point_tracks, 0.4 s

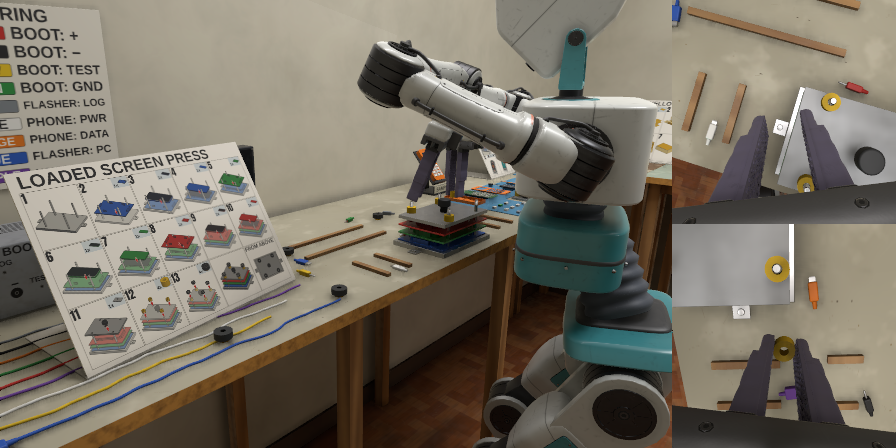R 313 -86 1321, 0 96 29, -57 -23 79, 21. L 178 -69 1119, -31 87 39, 36 -27 89, 34. Base. Camera 390, -1 -96 -28
0: (456.8, 144.8, 1.287)
1: (459.7, 191.9, 1.305)
2: (448.0, 189.1, 1.337)
10: (435.5, 141.9, 1.072)
11: (417.2, 189.4, 1.143)
12: (412.0, 194.6, 1.094)
base: (0.000, 0.000, 0.000)

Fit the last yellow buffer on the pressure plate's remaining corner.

0: (465.0, 132.3, 1.181)
1: (469.2, 183.0, 1.206)
2: (454.4, 181.6, 1.223)
10: (428.9, 149.0, 0.979)
11: (424.7, 204.8, 1.040)
12: (419.3, 211.2, 0.992)
